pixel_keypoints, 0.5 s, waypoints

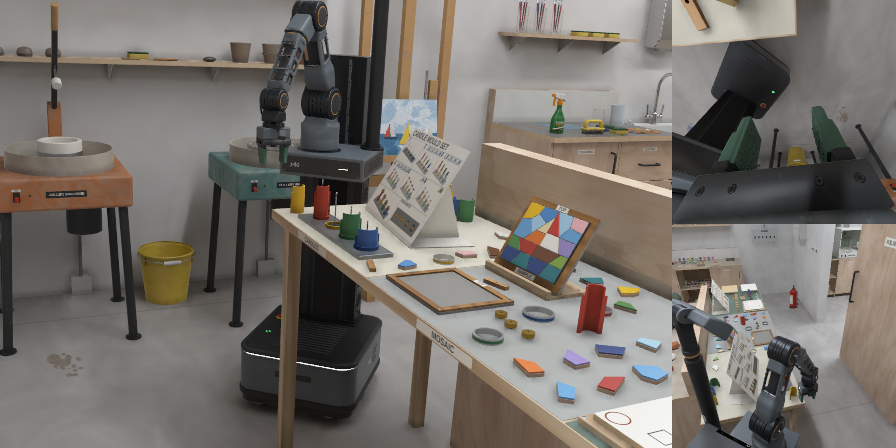R -201 -206 2340, -4 96 27, -86 10 -49, 60. Base. Camera 1426, 5 -96 -27

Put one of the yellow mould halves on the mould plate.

R437346500448401500425403500 B553506636
